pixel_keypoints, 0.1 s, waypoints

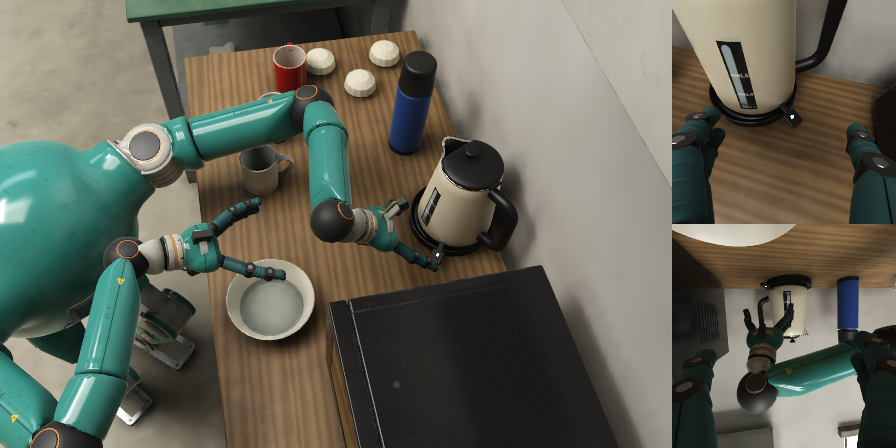R -127 27 1087, 89 -13 44, -35 -81 48, 126, tips 0 -75 146, 12 74 147, -12 74 146. L 150 22 1183, 67 11 73, 38 80 -47, 122, tips 0 72 147, 12 -68 149, -12 -67 149. Camera 1145, 3 -51 -86

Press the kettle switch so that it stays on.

R361537501440573500416473500t500500500i500500500m500500500 L519496483577555483544461486t500504498i500495498m500493498
